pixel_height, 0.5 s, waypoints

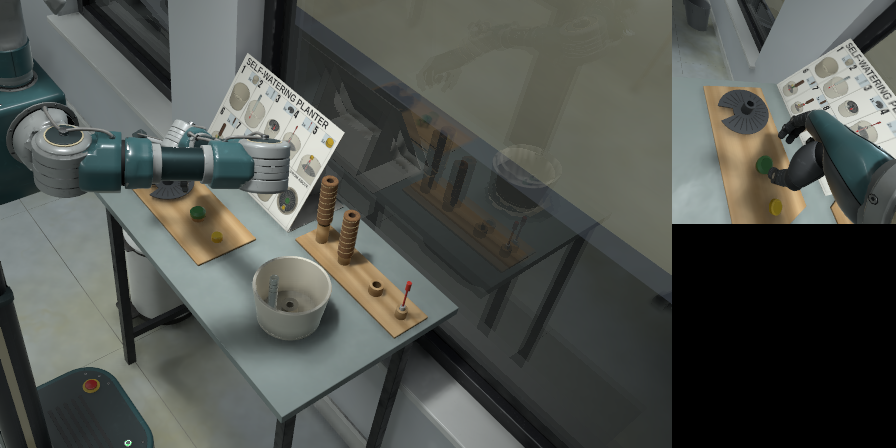R -219 1177 1385, -1 100 0, 14 1 99, 47, tips 15 15 125, 24 78 126, 6 78 125, -10 40 66, -22 39 59. Base. Camera 1313, 8 68 73, 99 -12 0

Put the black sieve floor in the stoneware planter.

R163161086501461500499t500500500r500500500l500500500 B500500500
